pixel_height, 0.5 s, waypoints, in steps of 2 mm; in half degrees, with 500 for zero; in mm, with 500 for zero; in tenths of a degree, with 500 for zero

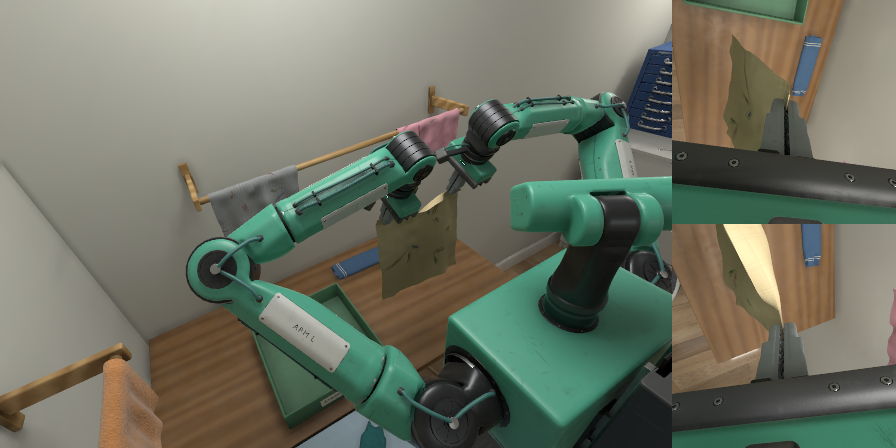R 234 465 723, -20 90 38, -43 -43 80, 2. L 55 467 629, -20 90 38, -42 -43 80, 2. Base. Camera 1730, -8 60 80, 99 13 0

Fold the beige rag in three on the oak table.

R452187632500500500501 L385217631500500500502 B500500500
